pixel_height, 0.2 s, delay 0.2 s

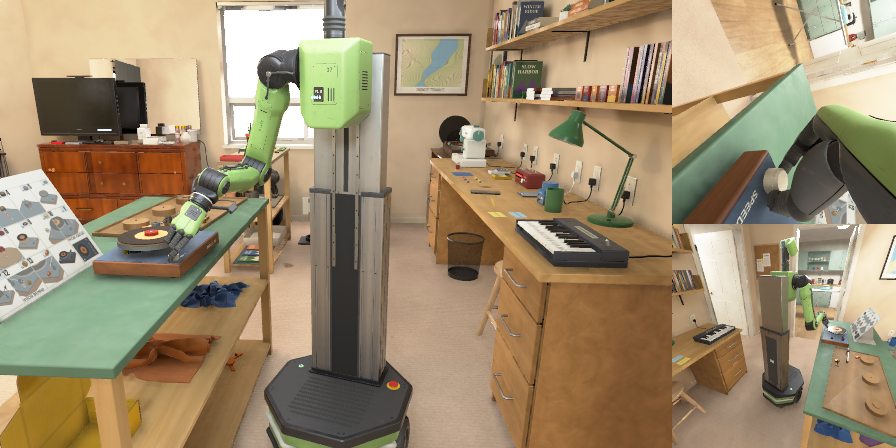R -427 409 1162, -56 83 -3, 6 1 -100, 10, tips 15 29 124, 15 64 126, 7 44 69, -10 40 61. Base. Camera 475, 0 27 96, 100 0 0

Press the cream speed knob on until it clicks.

R173251070500500500490t501511497i502487496m500500495r500501496 B500500500
